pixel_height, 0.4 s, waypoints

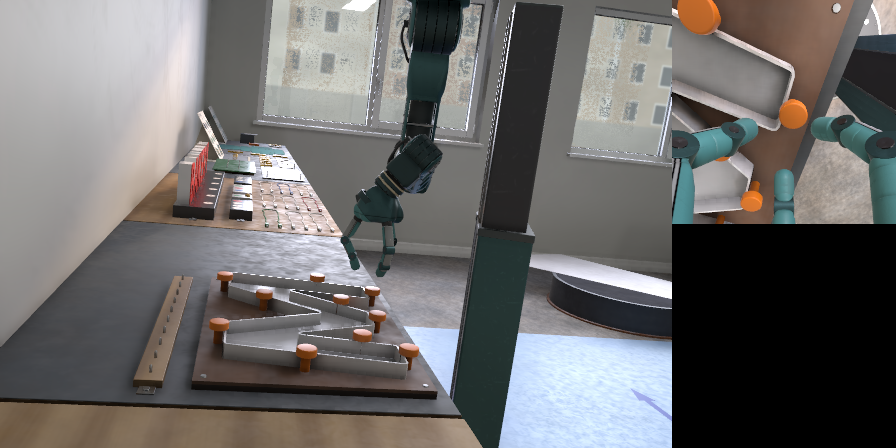R 110 320 1279, 1 100 -3, 99 -1 -13, 52, tips 0 -34 152, 30 17 153, -30 17 152. Base. Camera 422, 2 19 98, 99 -11 0

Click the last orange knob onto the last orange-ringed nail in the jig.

R370250134500500500499t500499500i500500500m500500500 B500500500
